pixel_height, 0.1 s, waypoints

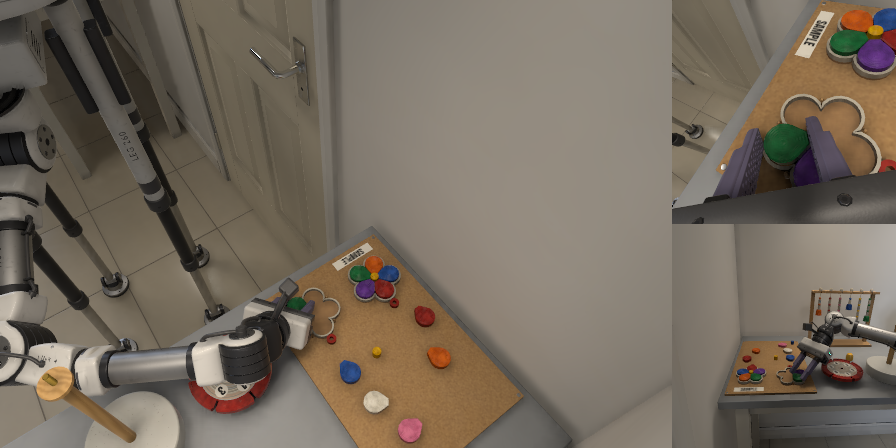R -90 837 432, 25 65 72, 95 -1 -32, 41. Base. Camera 867, -2 81 59, 100 2 0

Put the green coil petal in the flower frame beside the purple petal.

R296304025499502500495 B500500500
